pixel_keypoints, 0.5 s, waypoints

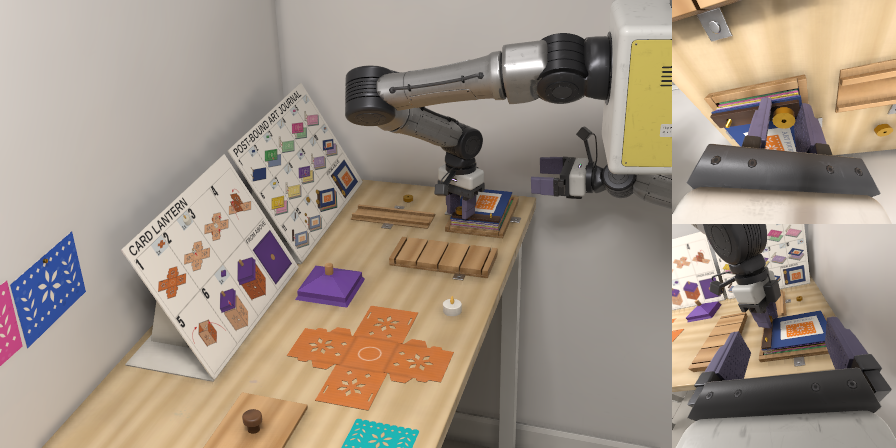R 464 -110 2220, -92 -7 37, 36 -47 81, 94. L 289 -35 2270, 6 88 48, -73 -28 62, 32. Base. Camera 1937, -6 -88 -47

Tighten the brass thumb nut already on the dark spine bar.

L623406500613479491634474509 B500500500
